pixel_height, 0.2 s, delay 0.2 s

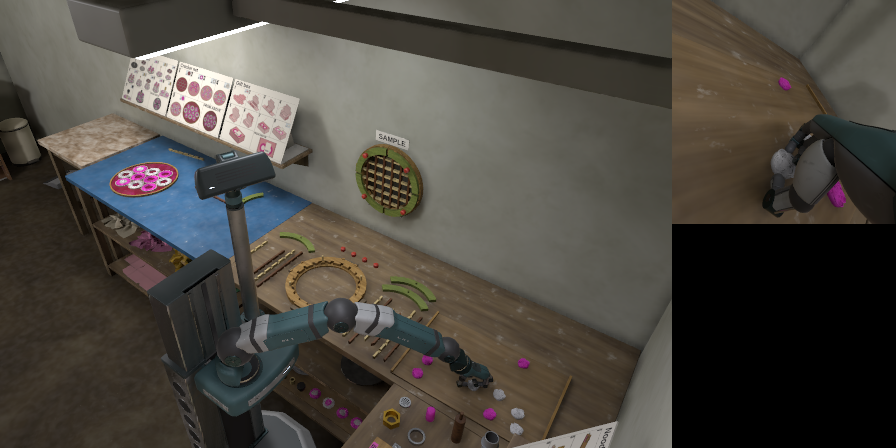R 439 1388 984, 0 100 0, 100 0 1, 22, tips 16 21 106, 17 72 108, 6 43 74. Base. Camera 1393, -1 59 81, 100 1 0

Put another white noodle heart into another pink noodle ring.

R472385010500500500485t500505499i501495498m500500496 B500500500
